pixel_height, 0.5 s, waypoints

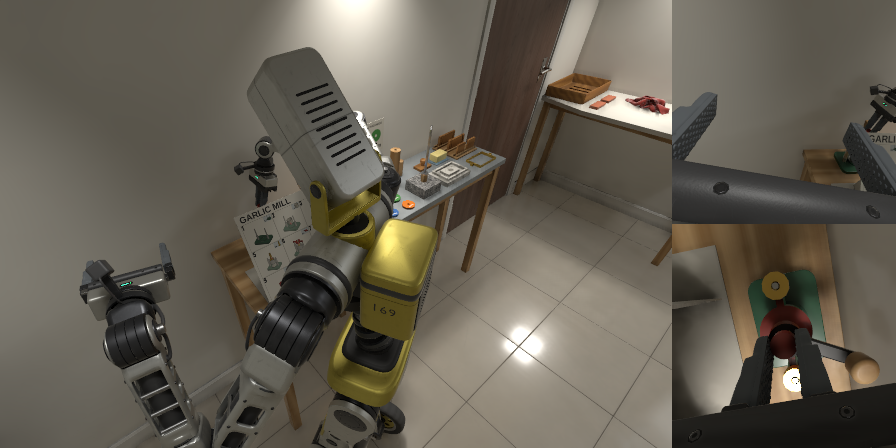R -288 725 1013, -22 96 -16, -63 -1 78, 21. L -405 459 477, -47 7 88, 88 8 46, 110. Base. Camera 898, -2 63 78, 100 3 0

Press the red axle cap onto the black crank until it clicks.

R260205165496500502490 L128258439 B500500500
